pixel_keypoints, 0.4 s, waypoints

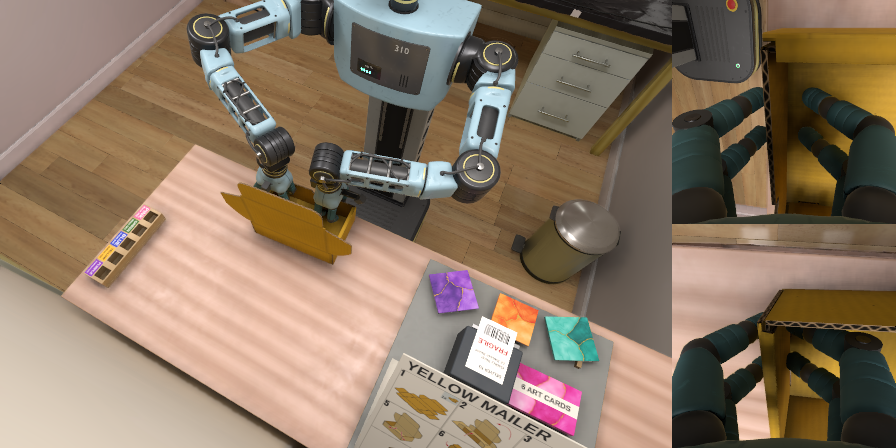R -162 -75 1035, -14 41 90, 90 43 -6, 5, tips 19 -14 129, 19 8 128, -19 8 128, -19 -13 129. L -9 -43 1030, 5 39 92, -42 85 -33, 25, tips 19 22 131, 19 -20 131, -19 -20 131, -19 20 131. Base. Camera 911, 0 -48 -88

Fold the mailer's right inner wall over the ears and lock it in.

R438422502435456502442460502t500503499i500497499m500495498r500509497 L495410432491463434496445436t500500500i500503500m500503499r500499500 B500500500
